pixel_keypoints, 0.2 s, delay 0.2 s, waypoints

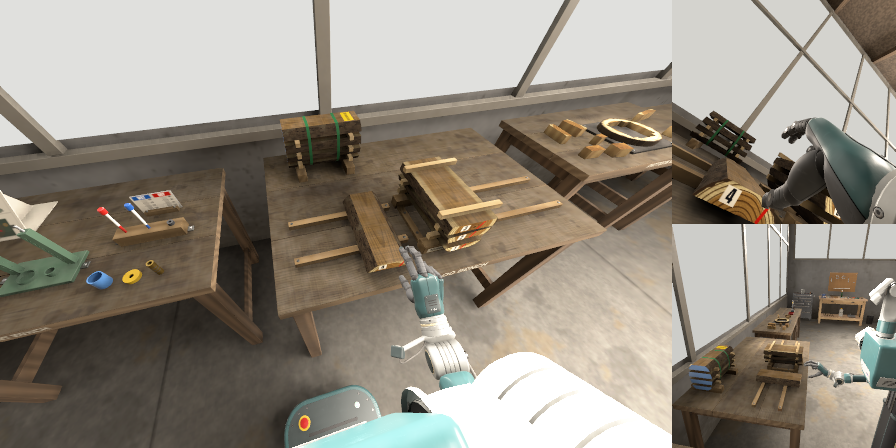R 183 111 600, -18 -49 85, -6 -86 -51, 85, tips 15 -4 124, 24 97 125, 7 97 125, -10 40 66, -22 39 60. Base. Head -15 50. Camera 647, 0 -64 -77

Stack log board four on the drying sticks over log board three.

R585631566561586540565554526t500501500i500499500m500500500r500500500l501501499 B500500500 E500500
